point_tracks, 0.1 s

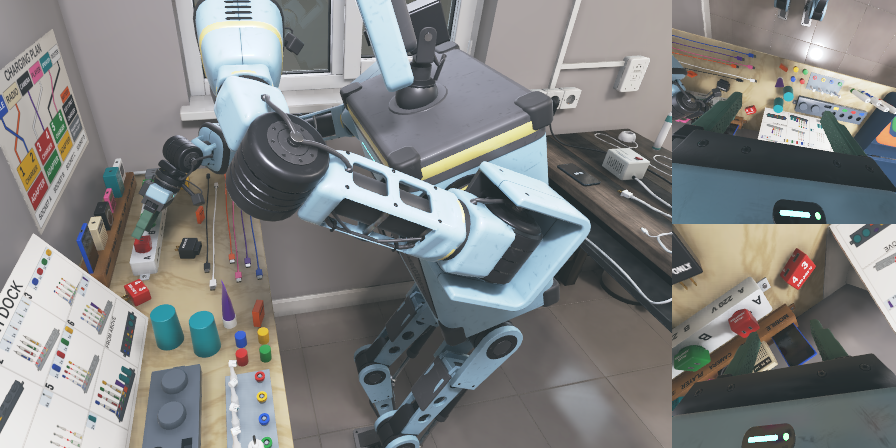R -465 13 1087, -51 85 12, 13 21 -97, 70. L -146 -161 771, -2 82 58, 23 57 -79, 110. Base. Camera 1580, 2 -82 -58
0: (164.8, 185.4, 1.073)
1: (147.0, 224.6, 1.131)
2: (136.2, 232.9, 1.043)
10: (242.4, 56.0, 0.701)
11: (252.2, 144.9, 0.719)
12: (246.4, 114.1, 0.822)
base: (0.000, 0.000, 0.000)

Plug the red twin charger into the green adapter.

0: (161.8, 199.5, 1.058)
1: (138.6, 237.5, 1.108)
2: (142.5, 251.9, 1.034)
10: (242.2, 56.2, 0.701)
11: (252.1, 145.1, 0.719)
12: (246.3, 114.3, 0.822)
base: (0.000, 0.000, 0.001)
